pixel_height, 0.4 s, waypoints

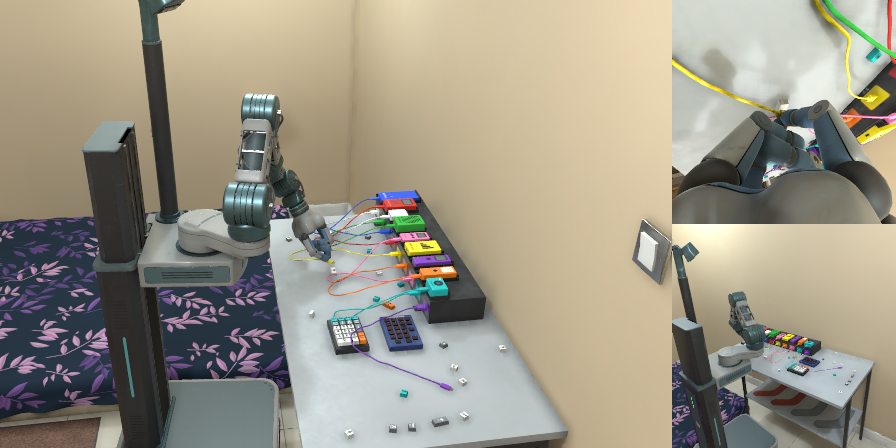R -12 1067 1833, 49 85 -20, 78 -53 -32, 0, tips 0 21 128, 7 0 153, 0 -19 95, -7 0 153. Base. Camera 1115, 1 46 89, 100 -2 0

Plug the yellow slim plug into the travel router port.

R328254054t500506494i484500489m500495503r516500489 B500500500
